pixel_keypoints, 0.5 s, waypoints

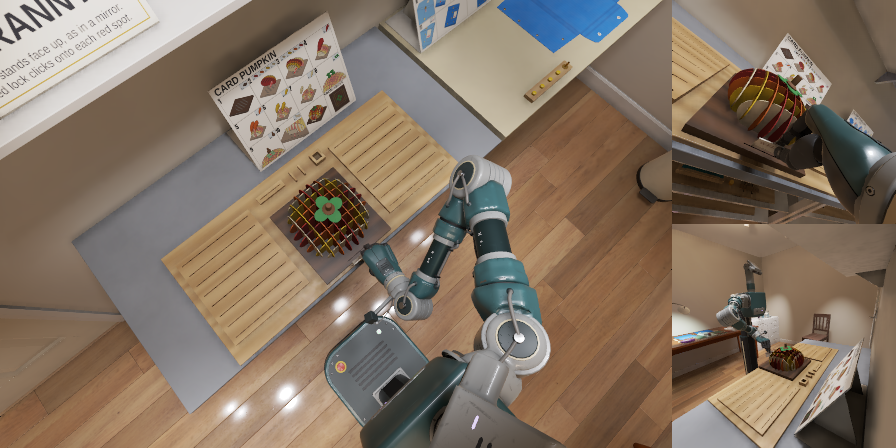R 83 88 1014, -19 -13 97, -49 -85 -21, 0, tips 15 39 125, 17 51 125, 7 44 65, -10 42 58, -22 41 53. Base. Camera 1082, 1 -28 -96

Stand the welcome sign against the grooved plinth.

R538557512528547511525538512t502508498i501492498m500500500r500499500l501500500 B500500500
